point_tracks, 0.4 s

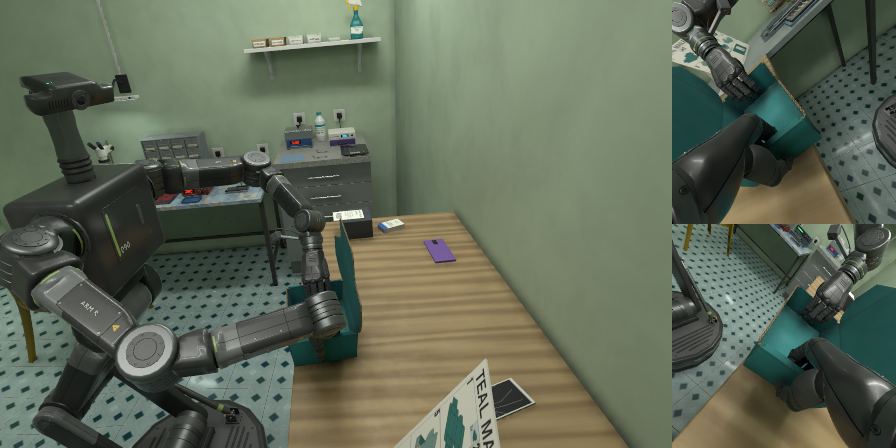R -36 304 909, 8 90 43, -15 -42 90, 5, tips 16 40 121, 20 59 123, 4 61 123, -13 61 121, -27 64 109. L -68 214 1118, 9 90 43, -6 -43 90, 3, tips 16 -41 121, 18 -59 124, 4 -59 123, -12 -59 120, -28 -57 109. Base. Camera 1548, -8 -90 -44
0: (314.1, 311.8, 0.857)
1: (320.2, 356.5, 0.898)
2: (319.0, 348.8, 0.920)
3: (0.016, 0.040, 0.121)
4: (0.020, 0.059, 0.123)
5: (0.004, 0.061, 0.123)
6: (-0.013, 0.061, 0.121)
7: (-0.027, 0.064, 0.109)
10: (306.6, 261.7, 1.067)
11: (311.6, 294.9, 1.129)
12: (311.6, 299.6, 1.108)
13: (0.016, -0.041, 0.121)
14: (0.018, -0.059, 0.124)
15: (0.004, -0.059, 0.123)
16: (-0.012, -0.059, 0.120)
17: (-0.028, -0.057, 0.109)
base: (0.000, 0.000, 0.000)

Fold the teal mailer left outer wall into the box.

0: (314.5, 311.5, 0.857)
1: (320.5, 355.4, 0.900)
2: (319.2, 349.3, 0.918)
3: (0.020, 0.070, 0.106)
4: (0.020, 0.043, 0.117)
5: (0.004, 0.053, 0.121)
6: (-0.012, 0.058, 0.120)
7: (-0.027, 0.062, 0.109)
10: (307.0, 265.3, 1.071)
11: (311.7, 298.2, 1.133)
12: (311.8, 302.5, 1.115)
13: (0.020, -0.072, 0.103)
14: (0.020, -0.039, 0.116)
15: (0.005, -0.051, 0.120)
16: (-0.012, -0.057, 0.120)
17: (-0.027, -0.057, 0.108)
